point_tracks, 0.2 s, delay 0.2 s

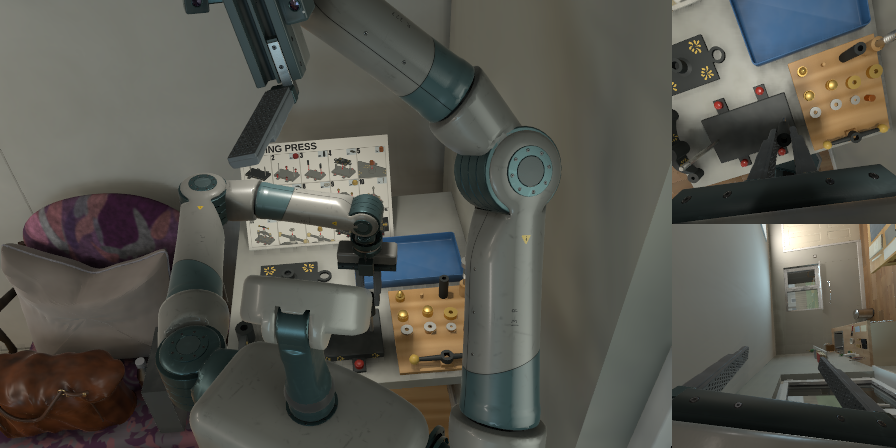R -90 -111 464, -16 60 -79, 29 79 54, 128. L 79 176 1495, 7 75 66, 99 3 -15, 23. Base. Camera 2119, -7 -75 -66
0: (254.0, 15.3, 0.558)
1: (167.7, -31.0, 0.424)
2: (248.2, 157.1, 0.504)
10: (366.8, 261.6, 1.416)
11: (377.8, 298.3, 1.492)
12: (359.7, 297.4, 1.498)
base: (0.000, 0.000, 0.000)

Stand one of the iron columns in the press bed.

0: (253.6, 14.9, 0.558)
1: (167.1, -31.7, 0.424)
2: (247.6, 156.6, 0.504)
10: (367.7, 279.7, 1.454)
11: (373.9, 314.3, 1.531)
12: (365.4, 313.8, 1.534)
